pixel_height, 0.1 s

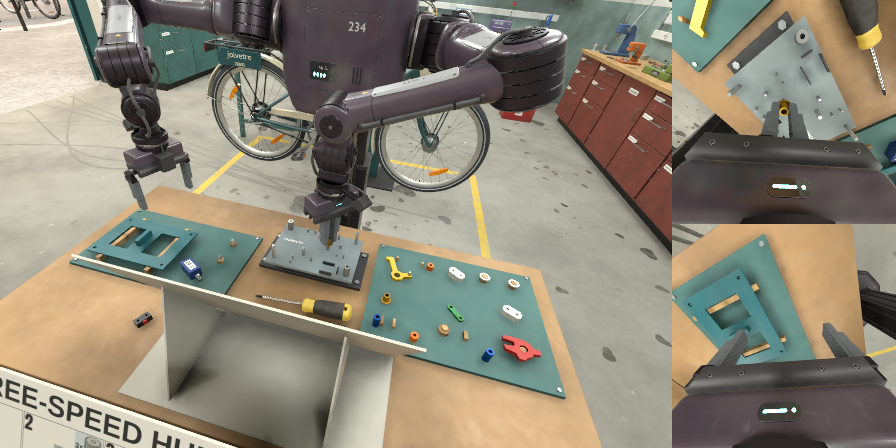R -372 452 662, 0 100 0, 55 -1 83, 110. L 22 482 569, 0 100 0, -81 0 -58, 13. Base. Camera 548, 5 61 79, 100 -8 0

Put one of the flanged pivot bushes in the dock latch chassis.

R166192095 L328240054500500500496 B500500500
